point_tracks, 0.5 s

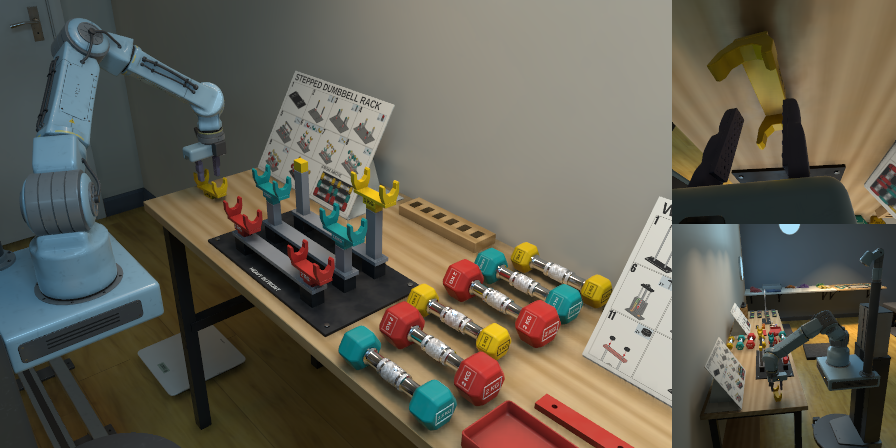R -322 -139 1712, 2 88 47, 73 -34 60, 38. Base. Camera 745, -2 -88 -47
0: (209.1, 127.9, 1.655)
1: (204.8, 173.9, 1.695)
2: (223.1, 167.6, 1.730)
base: (0.000, 0.000, 0.000)

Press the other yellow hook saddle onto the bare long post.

0: (210.7, 145.3, 1.676)
1: (206.4, 190.3, 1.716)
2: (224.5, 183.8, 1.751)
